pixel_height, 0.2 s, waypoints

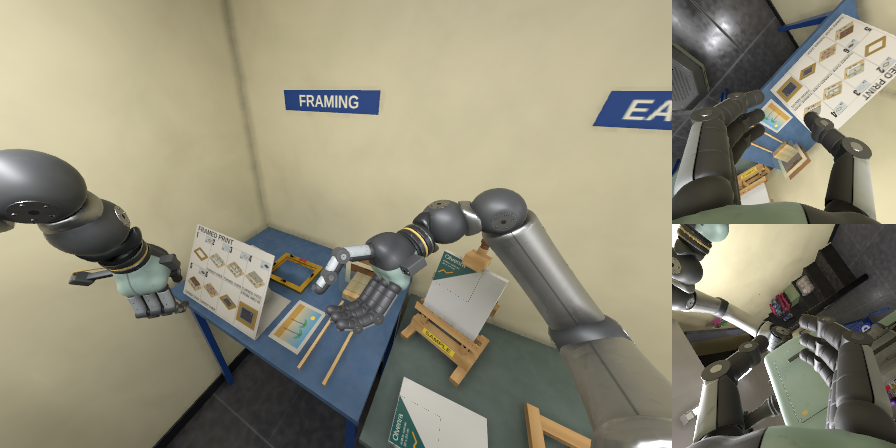R -5 263 222, -83 28 -49, 43 87 -24, 36, tips 0 -28 145, 23 26 146, 0 26 146, -23 26 146. L -348 371 337, -10 93 36, -23 -38 90, 46, tips 0 33 145, 23 -30 146, 0 -30 146, -23 -30 146. Base. Head -13 31. Camera 738, 0 52 86, 100 0 0

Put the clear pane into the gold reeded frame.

R325311429496515470501t500500500i500500500m500500500r500500500 L172290367500500500499t500500500i500500501m500500501r500500501 B500500500
